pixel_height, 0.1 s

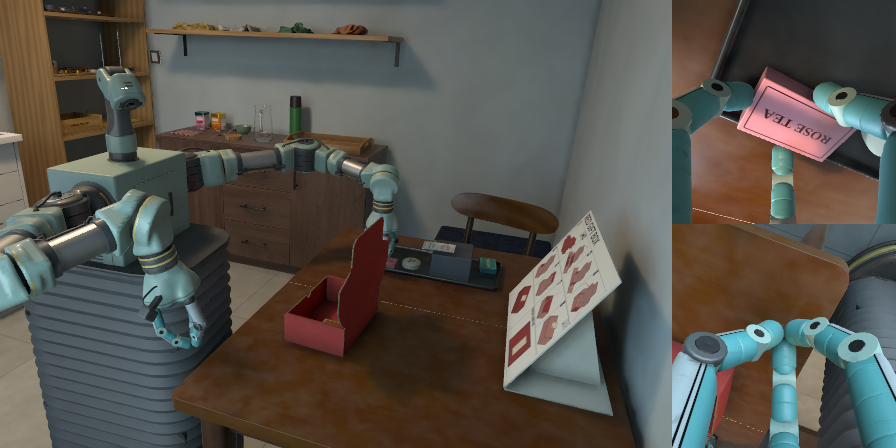R -238 498 754, 25 97 7, -80 17 57, 3, tips 0 -9 146, 8 4 147, -8 5 146. L 152 593 1348, 0 100 0, 78 0 63, 51, tips 0 32 146, 27 -16 146, -32 -20 146. Base. Camera 620, 1 34 94, 100 -4 0

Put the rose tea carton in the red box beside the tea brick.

R191337122500500500501i500500500m500500500 L379256029500500500485t500492498i492505498m511509497 B500500500
